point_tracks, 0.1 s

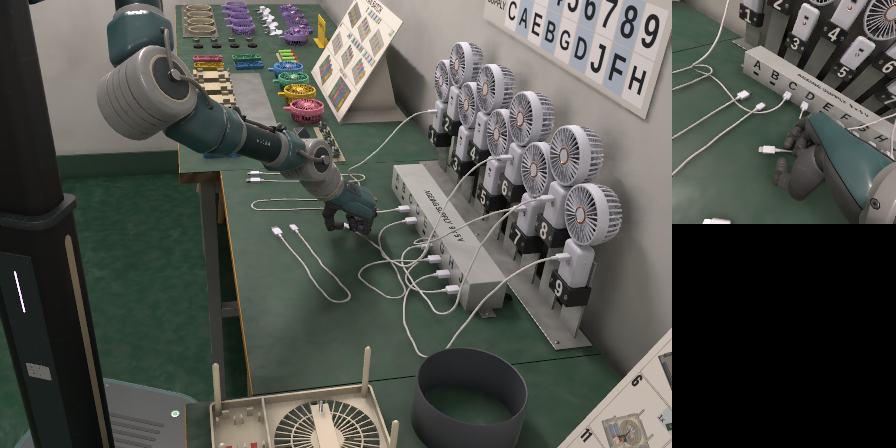R 22 11 1287, -11 72 69, 96 -11 27, 6, tips 18 32 107, 18 62 108, 6 44 74, -10 40 66, -21 39 60. Base. Camera 1470, 4 -86 -51
0: (354.9, 181.1, 1.205)
1: (340.0, 229.5, 1.284)
2: (353.1, 228.0, 1.291)
3: (0.018, 0.032, 0.107)
4: (0.018, 0.062, 0.108)
5: (0.006, 0.044, 0.074)
6: (-0.010, 0.040, 0.066)
7: (-0.021, 0.039, 0.060)
base: (0.000, 0.000, 0.000)

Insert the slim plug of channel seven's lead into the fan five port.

0: (359.4, 179.8, 1.198)
1: (341.7, 229.7, 1.273)
2: (354.0, 226.8, 1.285)
3: (0.017, 0.032, 0.107)
